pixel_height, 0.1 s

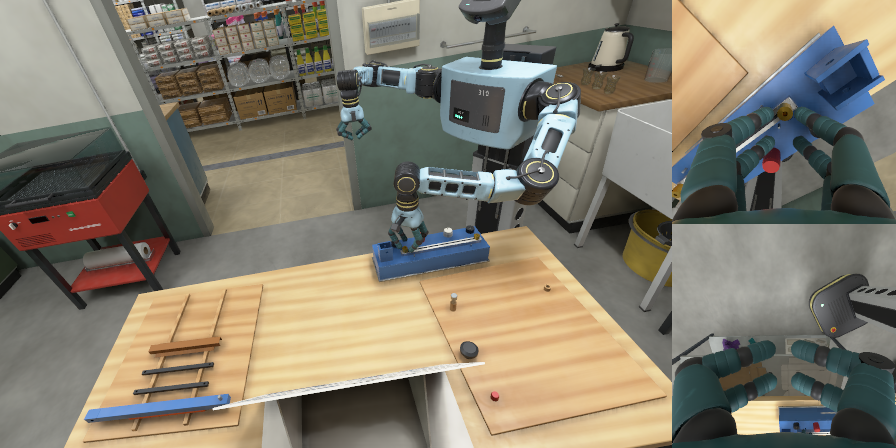R -2 536 1248, 0 100 0, 100 0 9, 13, tips 19 -15 109, 19 14 109, -19 15 109, -19 -15 109. L 119 676 773, -1 100 -1, -83 0 55, 21, tips 19 18 131, 19 -19 131, -19 -18 131, -19 18 131. Base. Camera 770, -9 60 80, 99 14 0

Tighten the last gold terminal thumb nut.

R354139234500500500499t500501500i500500500m500499500r500500500 L407242094500500500501t500500500i500500500m500500500r500500500 B500500500
